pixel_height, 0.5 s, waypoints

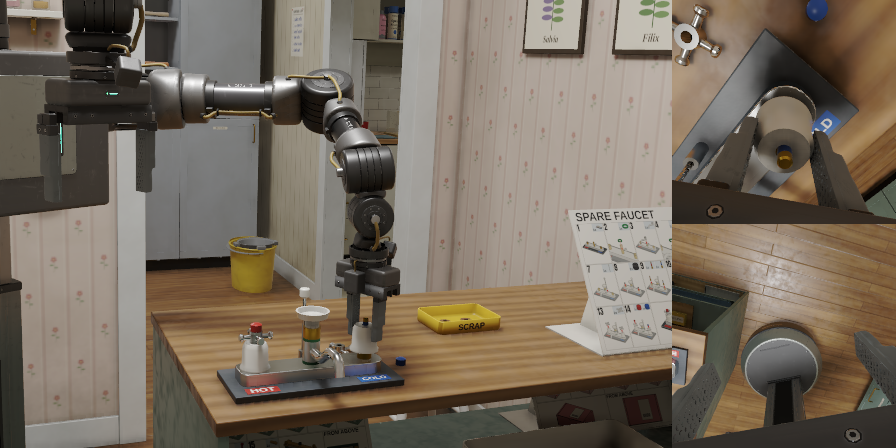R -265 153 970, 0 100 0, -65 0 -76, 110. L 69 466 1436, 0 100 0, 74 0 -67, 43. Base. Camera 550, 1 19 98, 100 -4 0

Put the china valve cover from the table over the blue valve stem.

R100185397 L364338069500500500517 B500500500
